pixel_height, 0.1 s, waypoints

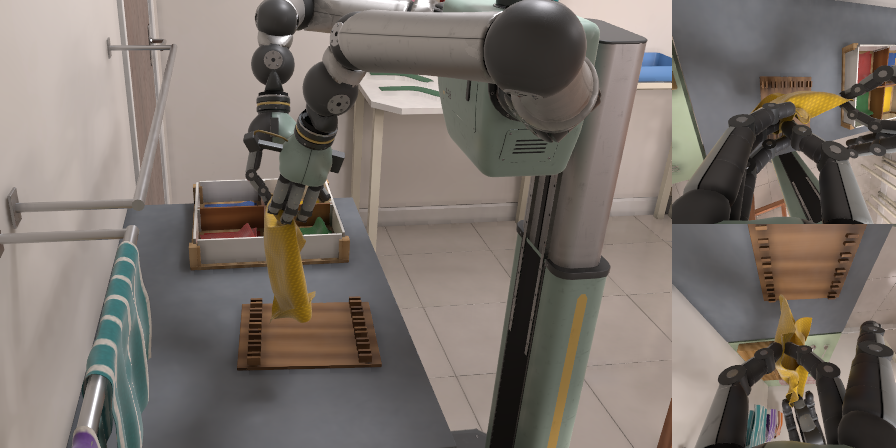R -95 516 1155, 4 90 -44, 99 1 10, 0, tips 0 -10 146, 23 89 140, 0 6 148, -23 89 140. L -64 481 1027, -27 92 27, 3 -27 96, 0, tips 0 6 143, 23 3 145, 0 -11 149, -23 2 145. Base. Camera 800, 1 44 90, 100 -3 0

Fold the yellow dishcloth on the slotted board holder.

R273193290506498501500t500512495i500502499m500482491r500500500 L286211316503501499500t500495498i500500500m500510497r500500500 B500500500
